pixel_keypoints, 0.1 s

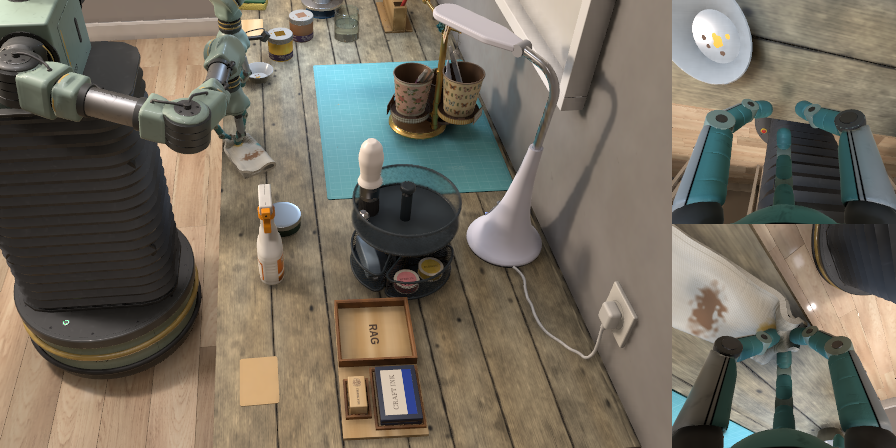R -259 -222 1743, 0 72 69, -53 -58 61, 14, tips 0 -14 147, 13 8 147, -13 8 147. L -275 -398 1874, -1 72 69, 73 48 -49, 30, tips 0 23 147, 20 -12 147, -21 -12 147. Base. Camera 1065, 0 -72 -69

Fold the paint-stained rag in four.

R394312501401374504397368499t500516491i480489487m522487486 L395223500405287501395279499i500500500m500500500 B500500500
